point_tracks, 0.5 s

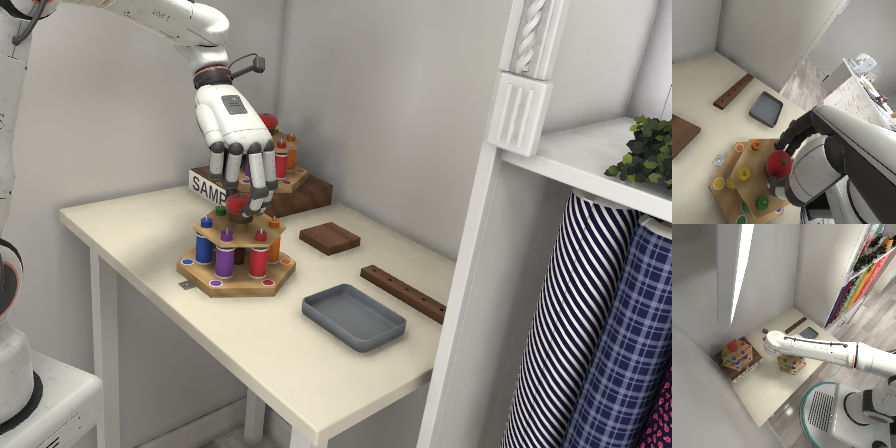R -162 -43 1143, -12 90 42, 61 40 -69, 48, tips 22 29 177, 34 98 178, 9 99 177, -15 61 79, -31 60 72. Camera 587, 12 -91 -41
0: (245.8, 131.9, 1.092)
1: (231.9, 191.1, 1.166)
2: (252.0, 205.7, 1.119)
3: (0.022, 0.029, 0.177)
4: (0.034, 0.098, 0.178)
5: (0.009, 0.099, 0.177)
6: (-0.015, 0.061, 0.079)
7: (-0.031, 0.060, 0.072)

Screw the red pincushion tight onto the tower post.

0: (244.8, 131.6, 1.092)
1: (248.5, 193.7, 1.164)
2: (232.7, 203.1, 1.118)
3: (0.021, 0.045, 0.174)
4: (0.032, 0.089, 0.176)
5: (0.009, 0.092, 0.175)
